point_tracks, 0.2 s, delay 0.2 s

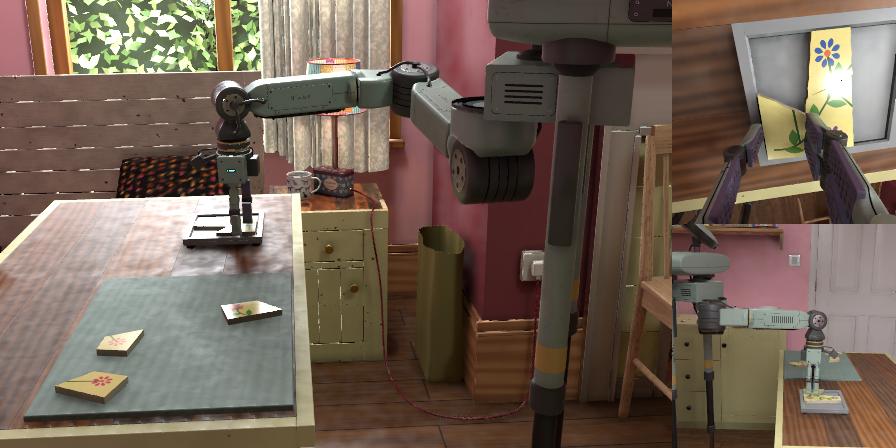R -196 -5 1594, 2 93 37, 6 -37 93, 45. Base. Camera 1279, -1 -95 -30
0: (233.9, 163.3, 1.549)
1: (235.0, 226.4, 1.563)
2: (240.5, 214.5, 1.624)
base: (0.000, 0.000, 0.000)

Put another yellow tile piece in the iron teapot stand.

0: (234.0, 164.9, 1.550)
1: (234.4, 229.4, 1.557)
2: (241.1, 214.8, 1.631)
